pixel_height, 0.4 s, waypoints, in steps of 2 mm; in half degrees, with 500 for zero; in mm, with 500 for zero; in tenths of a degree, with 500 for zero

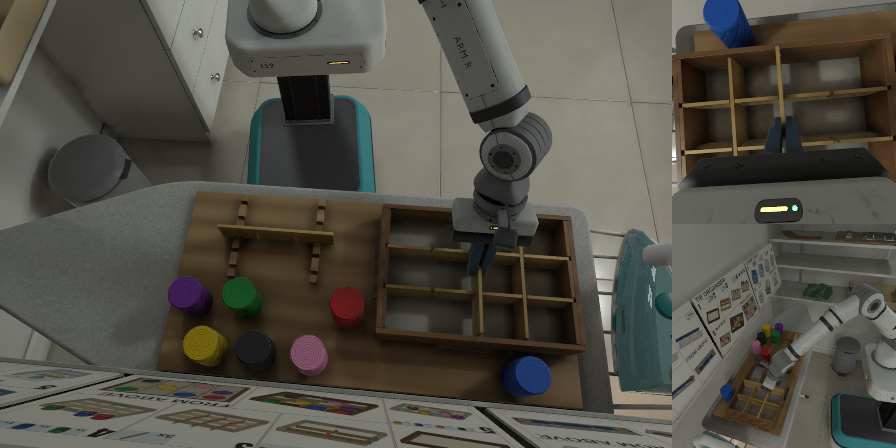R 201 704 224, -4 91 -42, -100 0 9, 4. Base. Camera 1649, -3 92 39, 100 3 0

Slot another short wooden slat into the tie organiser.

R474269465500500500496 B500500500
